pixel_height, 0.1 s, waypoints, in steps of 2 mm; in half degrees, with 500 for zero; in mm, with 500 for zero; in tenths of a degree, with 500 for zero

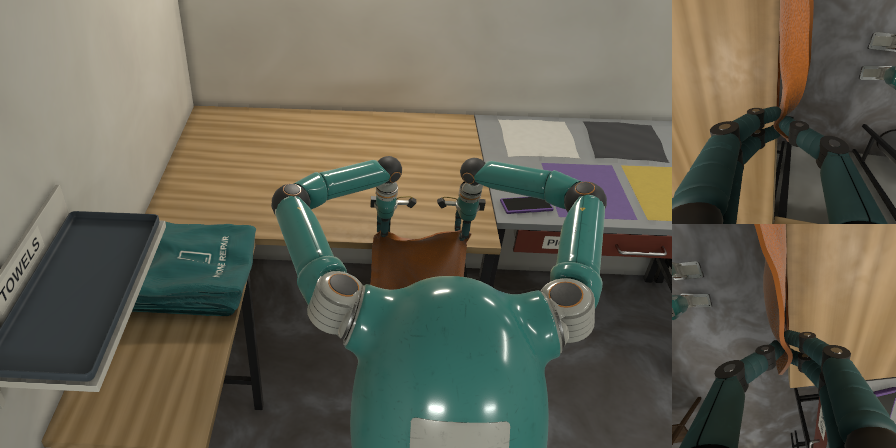R 365 1216 1449, 0 100 9, 5 -9 99, 0, tips 0 -7 146, 12 7 148, -12 5 147. L 141 1214 1457, 0 99 11, -5 11 -99, 0, tips 0 3 145, 12 -10 146, -12 -10 146. Base. Camera 2074, 0 63 78, 100 0 0

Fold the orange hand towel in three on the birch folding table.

R460230425501500500500t500526484i500478488m500478488 L382228427501500500501t500475484i500520491m500518491 B500500500
